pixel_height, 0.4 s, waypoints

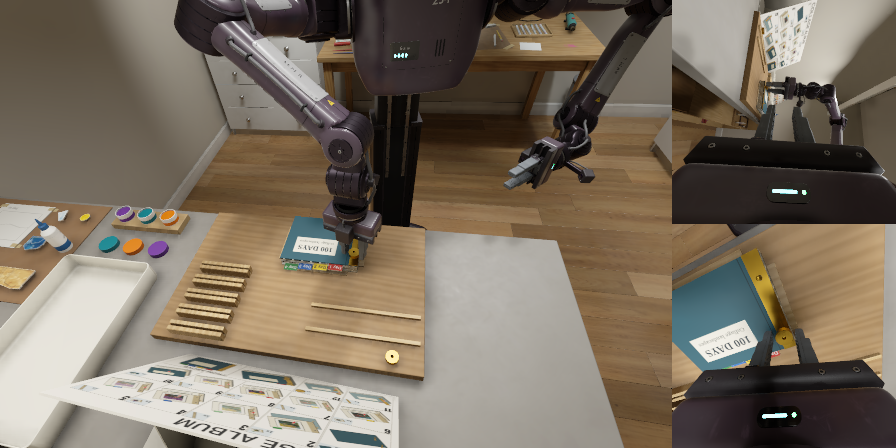R -8 595 465, 0 100 0, 89 0 -45, 32. L 365 531 601, -86 0 -52, 0 -100 0, 24. Base. Camera 663, -6 73 68, 100 8 0

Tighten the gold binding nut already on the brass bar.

R353250067500544500468 L512178132 B500500500
